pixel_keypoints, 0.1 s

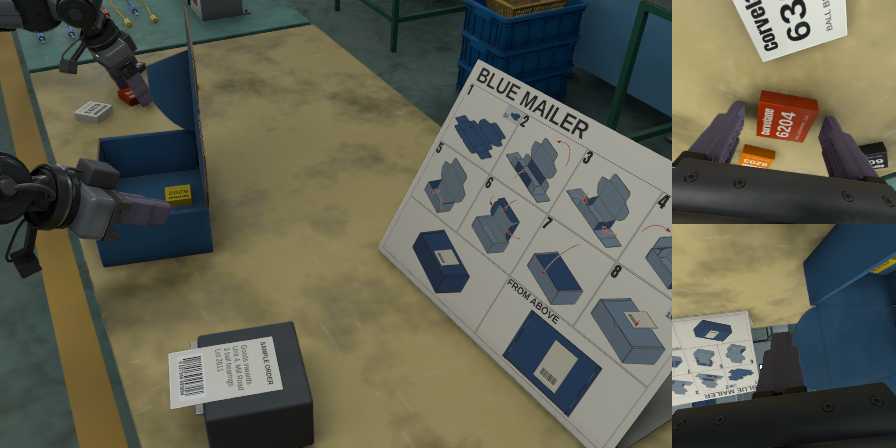R -219 -14 835, 59 10 80, -70 -44 57, 0. L -408 -270 1387, 25 61 75, -66 -46 60, 78. Base. Camera 1489, 0 -80 -60

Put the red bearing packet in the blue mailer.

R232463500 L269229500291292493307309507 B500500500
